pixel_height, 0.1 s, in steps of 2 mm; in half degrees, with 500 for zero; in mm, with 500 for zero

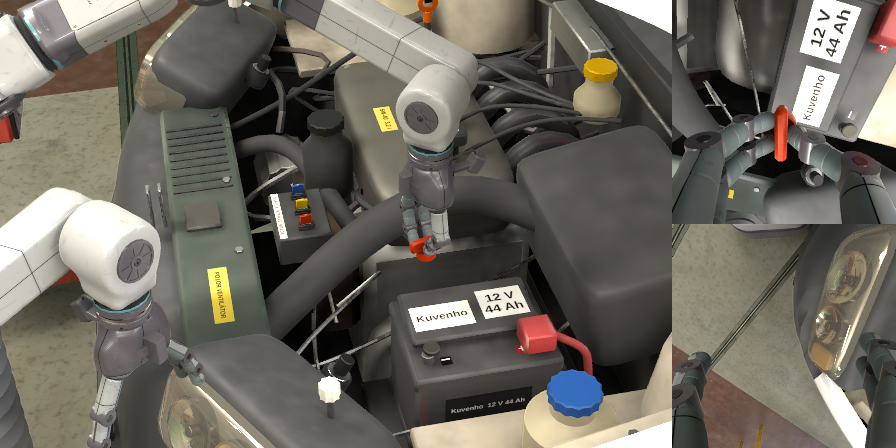R -251 925 859, 0 100 0, 57 0 82, 126, tips 0 -75 146, 12 74 147, -12 74 147. L 86 990 1223, -2 100 5, 37 5 -93, 8, tips 0 10 145, 12 -15 147, -12 -14 147. Camera 1851, -3 61 79, 100 4 0

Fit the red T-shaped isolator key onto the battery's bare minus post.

R145410463500500500500 L426242430500500500492t500479489i500518493m500517493
